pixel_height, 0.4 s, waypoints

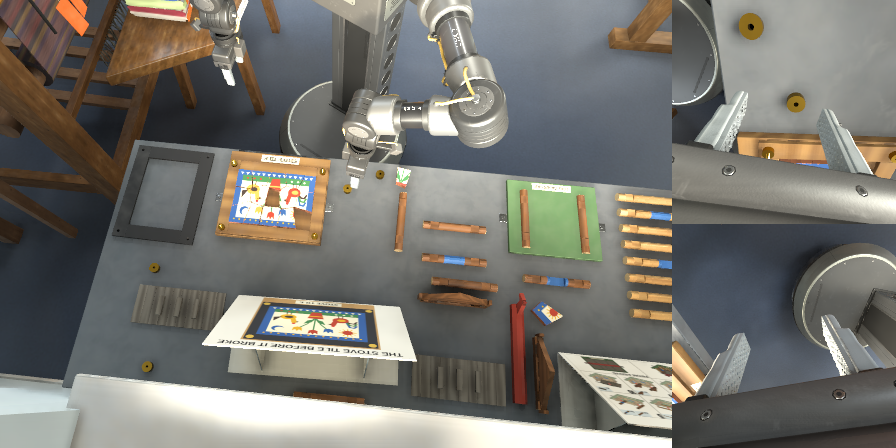R -281 1057 866, 0 100 0, 21 0 98, 71. L 69 1096 561, -1 100 -1, -28 -1 -96, 68. Base. Camera 1179, 1 94 35, 100 -1 0

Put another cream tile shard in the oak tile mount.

R234069122500500500500 L407167069501526499500 B500500500
